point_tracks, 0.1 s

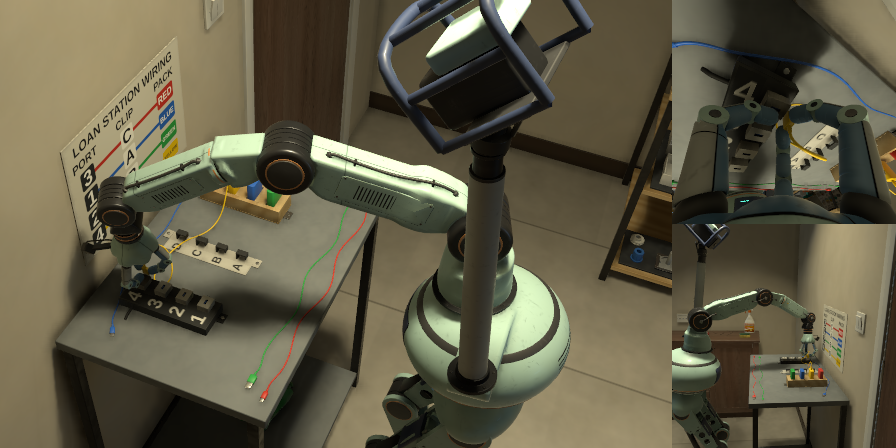R -405 103 1835, 2 58 82, 37 -76 53, 16, tips 0 -16 131, 14 7 133, -14 7 133. Base. Camera 1435, 5 -71 -70
0: (131.5, 240.2, 1.737)
1: (139.5, 278.7, 1.826)
2: (147.7, 265.3, 1.845)
3: (0.000, -0.016, 0.131)
4: (0.014, 0.007, 0.133)
5: (-0.014, 0.007, 0.133)
base: (0.000, 0.000, 0.000)

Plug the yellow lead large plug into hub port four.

0: (131.9, 237.1, 1.730)
1: (141.2, 272.8, 1.823)
2: (145.2, 265.0, 1.834)
4: (0.011, 0.006, 0.131)
5: (-0.011, 0.006, 0.131)
